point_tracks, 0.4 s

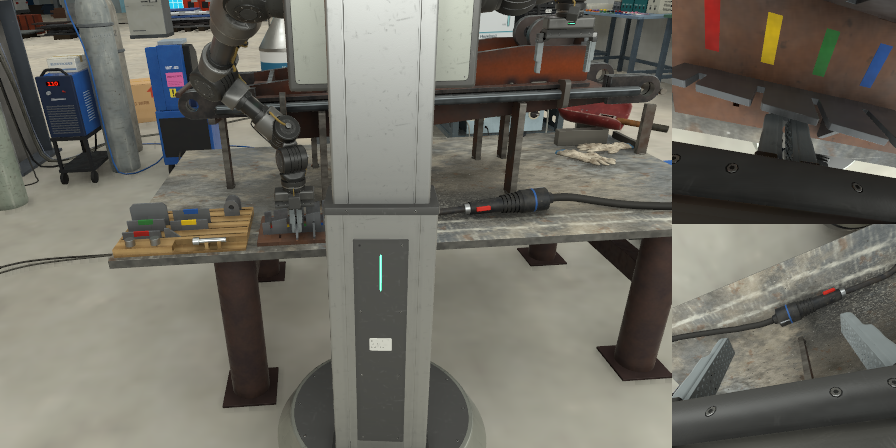R 576 -399 1317, 3 91 42, -100 0 8, 110. L -114 10 1506, 3 91 42, 100 -6 4, 5. Base. Camera 678, -4 -91 -42
0: (568.2, 15.9, 1.266)
1: (587.3, 65.9, 1.312)
2: (534.7, 67.1, 1.323)
10: (292.9, 188.1, 1.455)
11: (300.0, 226.3, 1.506)
12: (291.4, 226.8, 1.506)
base: (0.000, 0.000, 0.000)

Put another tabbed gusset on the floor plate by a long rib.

0: (568.1, 15.9, 1.267)
1: (587.2, 65.8, 1.312)
2: (534.6, 67.1, 1.323)
10: (292.9, 188.5, 1.455)
11: (303.3, 226.4, 1.507)
12: (288.3, 227.3, 1.505)
